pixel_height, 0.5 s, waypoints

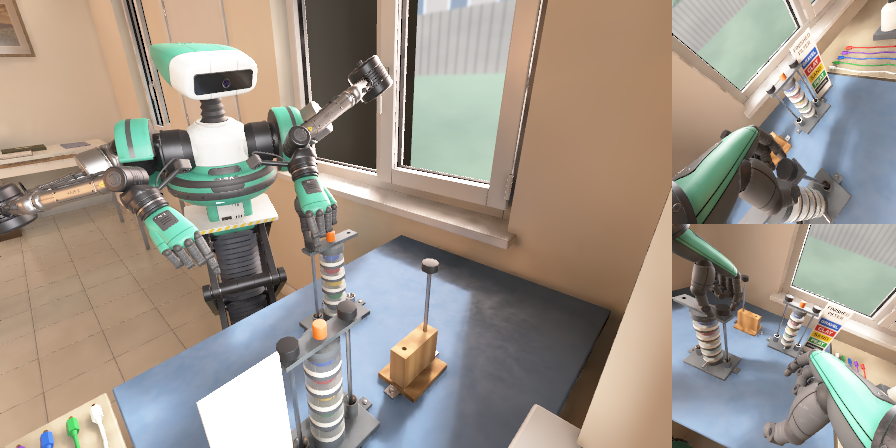R -288 349 616, 25 94 22, 68 -1 -74, 49, tips 15 3 124, 15 90 125, 6 44 75, -10 40 66, -22 39 59. L -69 334 664, -2 100 1, -41 -1 91, 24, tips 16 -20 124, 15 -74 125, 6 -43 74, -10 -40 66, -21 -39 59. Base. Camera 583, -2 41 91, 100 5 0

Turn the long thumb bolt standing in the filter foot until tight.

R205261234500500500500t500500500i500500500m500500500r500500498l500500500 L310240248501394499499t500500500i500500500m500500500l500501501 B499500500
